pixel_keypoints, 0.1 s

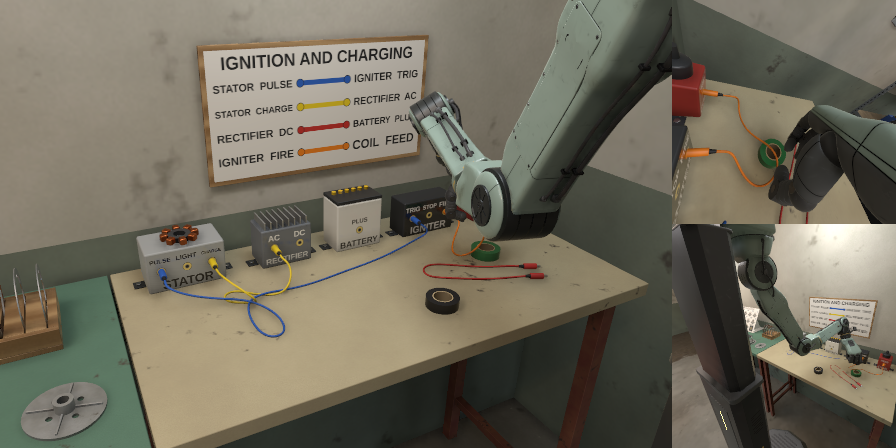R 288 0 1167, -8 86 50, 98 14 -10, 15, tips 22 32 129, 23 80 131, 8 53 89, -13 48 79. Base. Camera 562, 1 -91 -42

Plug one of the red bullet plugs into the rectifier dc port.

R663429479646505485660509481t500500500i500500500m500500500r500500500 B500500500
